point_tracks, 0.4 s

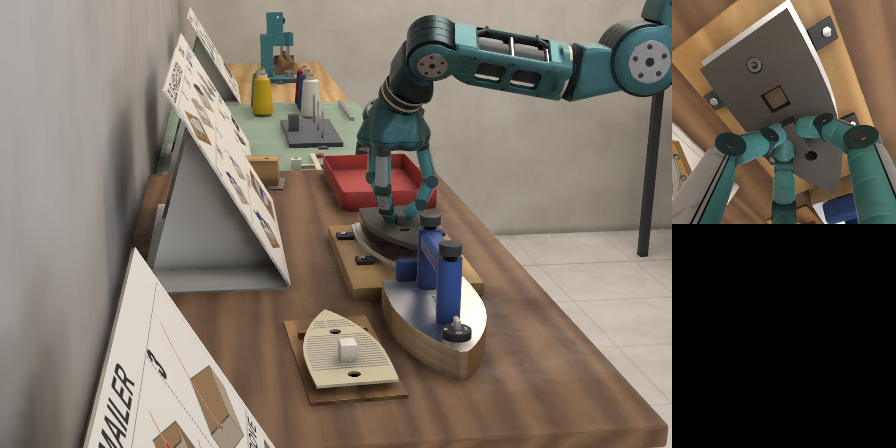R 78 -18 1351, -1 96 29, 60 24 -76, 5, tips 0 -5 153, 18 11 151, -5 3 153. Base. Camera 452, 0 -96 -29
0: (393.2, 124.9, 1.316)
1: (385.4, 208.0, 1.361)
2: (397.0, 212.1, 1.342)
3: (0.000, -0.005, 0.153)
4: (0.018, 0.011, 0.151)
5: (-0.005, 0.003, 0.153)
base: (0.000, 0.000, 0.000)

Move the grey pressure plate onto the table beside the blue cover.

0: (393.1, 110.6, 1.310)
1: (376.1, 191.5, 1.370)
2: (406.5, 201.7, 1.321)
3: (0.000, 0.030, 0.124)
4: (-0.019, -0.011, 0.119)
5: (0.035, -0.021, 0.107)
